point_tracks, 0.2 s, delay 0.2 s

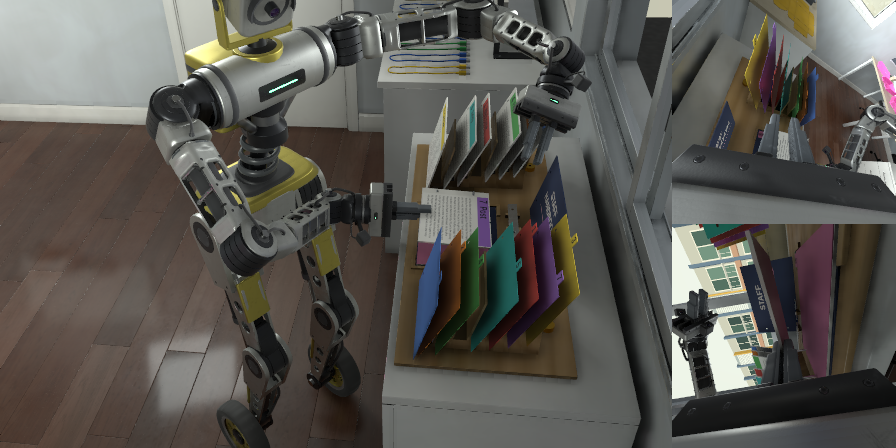R 192 -27 1549, 100 3 -3, -1 83 56, 3. L 369 -128 1352, -34 93 -16, -93 -35 -8, 14. Base. Camera 1894, -5 -78 -62
0: (368.6, 208.7, 1.553)
1: (424.8, 206.1, 1.543)
2: (424.0, 215.0, 1.556)
10: (549.9, 97.2, 1.371)
11: (523.1, 151.6, 1.350)
12: (539.7, 158.1, 1.353)
base: (0.000, 0.000, 0.000)

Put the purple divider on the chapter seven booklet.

0: (368.6, 208.7, 1.552)
1: (424.8, 206.6, 1.543)
2: (424.0, 214.4, 1.555)
10: (564.0, 128.7, 1.314)
11: (543.5, 186.0, 1.280)
12: (561.7, 191.4, 1.281)
